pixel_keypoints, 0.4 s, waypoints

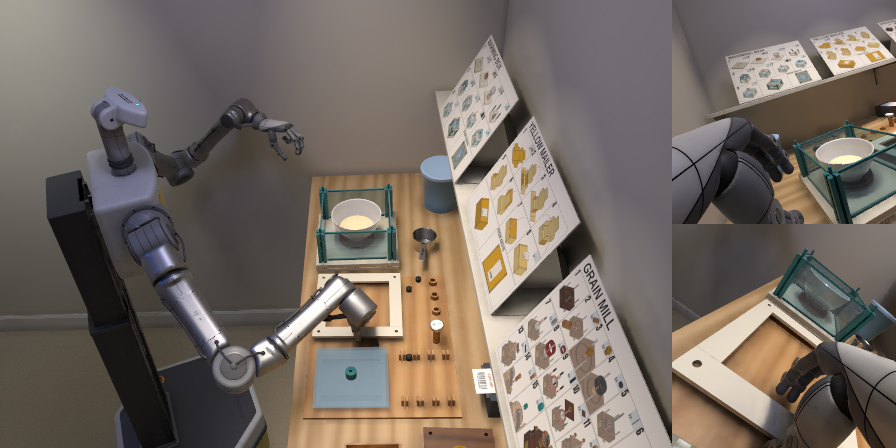R 60 300 1835, 6 76 64, 5 -64 76, 51, tips 13 17 134, 26 84 136, 7 84 135, -11 43 71. L -157 -245 2220, 42 89 18, -87 33 38, 40, tips 14 -23 134, 26 -79 135, 7 -79 135, -11 -43 71. Base. Camera 1432, -6 -78 -63

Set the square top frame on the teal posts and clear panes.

R518615503519673501520642505t500500500r500500500 L439347500446399501462388499t500499500m500500500r500500500
